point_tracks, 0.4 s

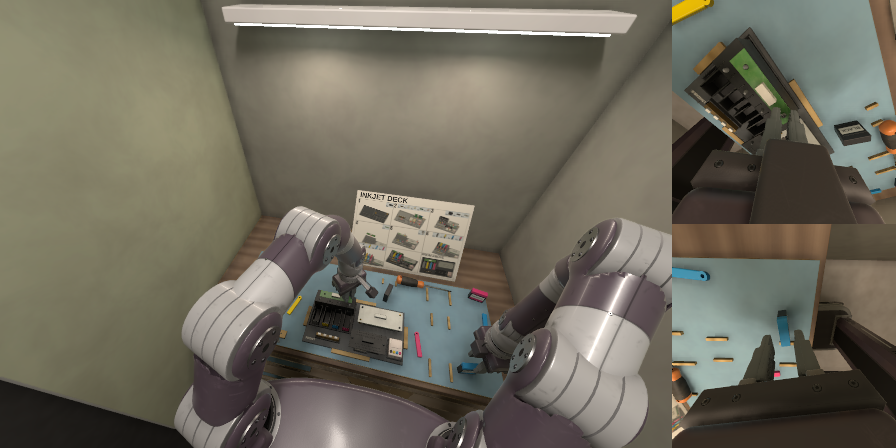R 385 374 673, 0 71 70, -2 70 -71, 30. L 39 236 817, -1 71 70, 85 -37 38, 12. Base. Camera 838, 0 -71 -70
0: (497.1, 344.5, 0.589)
1: (473.3, 351.0, 0.691)
2: (480.4, 371.1, 0.656)
10: (348.6, 273.9, 0.733)
11: (351.1, 292.2, 0.823)
12: (342.9, 296.9, 0.811)
base: (0.000, 0.000, 0.000)

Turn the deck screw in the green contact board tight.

0: (497.1, 344.5, 0.589)
1: (473.4, 351.0, 0.691)
2: (480.4, 371.0, 0.656)
10: (348.5, 274.2, 0.732)
11: (347.4, 290.2, 0.828)
12: (346.5, 299.2, 0.805)
